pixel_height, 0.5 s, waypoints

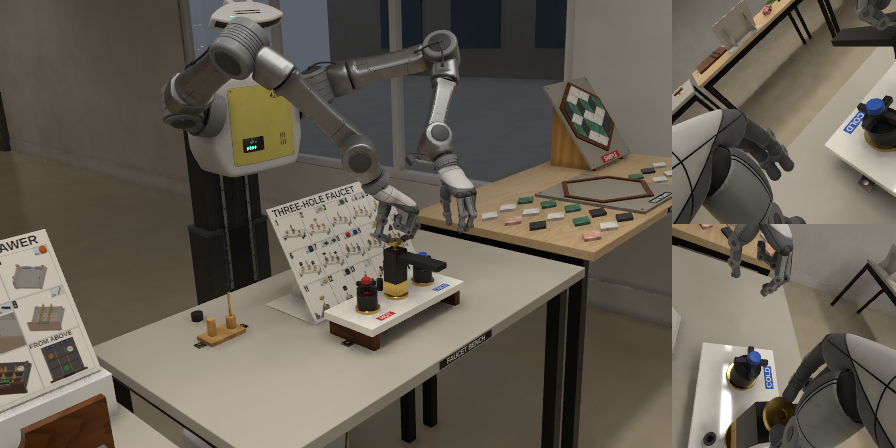R 108 520 1492, -13 99 3, 97 12 21, 14, tips 16 30 123, 18 72 123, 7 48 68, -11 46 60. L 281 546 1678, -1 100 0, -46 0 89, 46, tips 14 -20 134, 26 -82 136, 7 -82 135, -11 -44 71. Base. Camera 717, -2 30 95, 100 6 0

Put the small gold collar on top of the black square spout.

R394246184500500500486t500515495i502488496m500500500r500499501 L455223172500500500501t500500500i500500500m500500500r500500500 B500500500
